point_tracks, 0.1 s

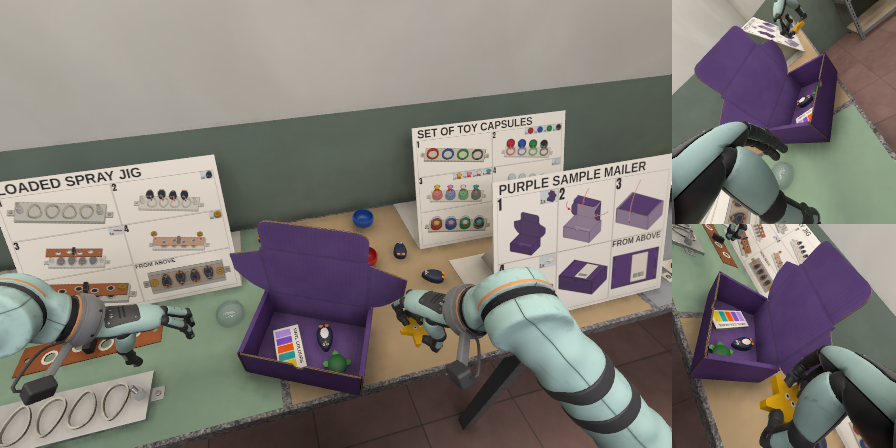R 122 171 502, 0 73 68, -61 -54 58, 15, tips 12 18 90, 15 53 92, 5 38 53. L -271 192 502, 4 72 69, -81 43 -40, 66, tips 12 0 104, 18 -78 105, 3 -78 105. Base. Camera 1407, -1 -74 -67
0: (427.2, 286.0, 0.420)
1: (420.9, 339.4, 0.492)
2: (404.3, 323.1, 0.513)
3: (0.012, 0.018, 0.090)
4: (0.015, 0.053, 0.092)
5: (0.005, 0.038, 0.053)
10: (124.9, 302.6, 0.419)
11: (133.7, 361.2, 0.484)
12: (189.7, 329.2, 0.519)
13: (0.012, 0.000, 0.104)
14: (0.018, -0.078, 0.105)
15: (0.003, -0.078, 0.105)
base: (0.000, 0.000, 0.000)

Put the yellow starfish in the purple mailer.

0: (427.4, 286.0, 0.420)
1: (417.4, 335.8, 0.497)
2: (407.8, 326.5, 0.508)
3: (0.012, 0.020, 0.089)
4: (0.016, 0.046, 0.089)
10: (125.2, 302.6, 0.419)
11: (133.9, 361.2, 0.484)
12: (189.8, 329.3, 0.519)
13: (0.013, -0.001, 0.105)
14: (0.018, -0.079, 0.105)
base: (-0.005, 0.037, -0.018)
